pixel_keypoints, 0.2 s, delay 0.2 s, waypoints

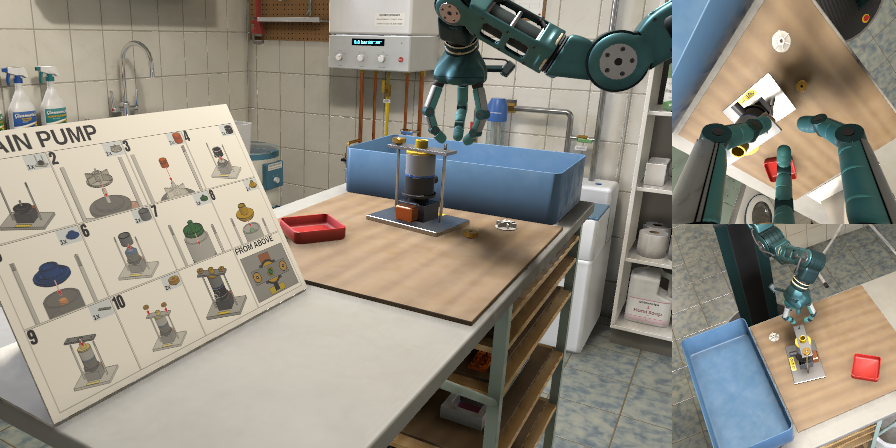R 221 -164 1175, -2 96 29, -33 27 -91, 36, tips 0 -26 152, 23 13 152, -23 13 152. Base. Camera 371, 2 -96 -29

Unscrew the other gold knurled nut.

R612244511613342510601346511i499500500m499500501 B500500500
